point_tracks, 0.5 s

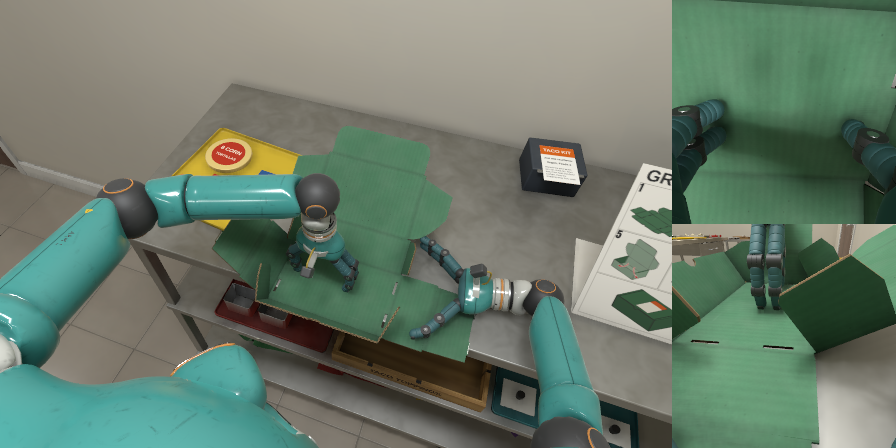R 152 119 864, -96 -8 25, 21 -80 56, 126, tips 0 -101 126, 12 102 129, -12 102 129. L -27 100 881, 1 61 79, -94 -26 22, 90, tips 0 54 145, 12 -53 147, -12 -54 146. Base. Camera 1633, 0 -62 -79
0: (476.1, 290.8, 0.834)
1: (407.8, 317.6, 0.823)
2: (416.4, 252.4, 0.905)
3: (0.000, -0.101, 0.126)
4: (0.012, 0.102, 0.129)
5: (-0.012, 0.102, 0.129)
10: (319.3, 237.6, 0.786)
11: (296.4, 264.9, 0.893)
12: (347.7, 280.7, 0.869)
13: (0.000, 0.054, 0.145)
14: (0.012, -0.053, 0.147)
15: (-0.012, -0.054, 0.146)
base: (0.000, 0.000, 0.000)

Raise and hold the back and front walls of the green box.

0: (458.0, 288.2, 0.836)
1: (390.9, 317.8, 0.823)
2: (398.0, 251.9, 0.905)
3: (0.000, -0.102, 0.125)
4: (0.012, 0.103, 0.129)
10: (319.5, 242.7, 0.798)
11: (297.2, 269.2, 0.904)
12: (347.0, 284.8, 0.881)
13: (0.000, 0.050, 0.146)
14: (0.012, -0.058, 0.148)
